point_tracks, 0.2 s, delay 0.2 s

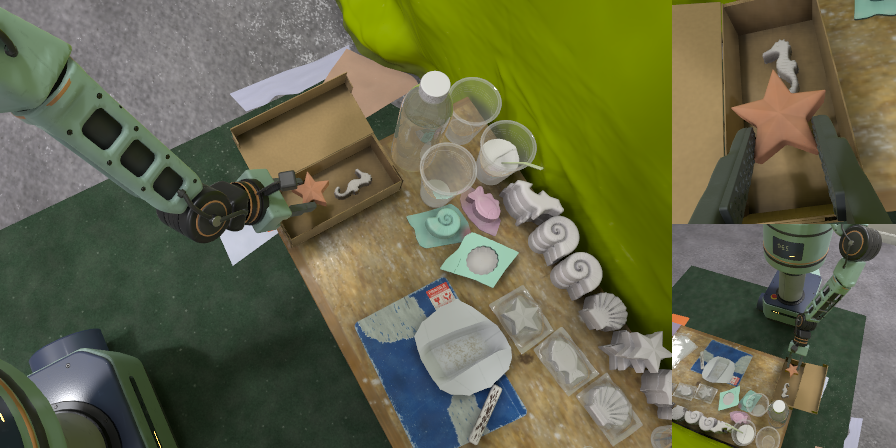R -49 -50 880, 61 -13 78, 49 83 -25, 38. Camera 903, 0 -29 -96
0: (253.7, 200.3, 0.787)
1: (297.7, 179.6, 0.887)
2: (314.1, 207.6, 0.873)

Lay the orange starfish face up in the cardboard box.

0: (256.5, 206.6, 0.815)
1: (300.0, 187.7, 0.915)
2: (313.5, 210.9, 0.903)
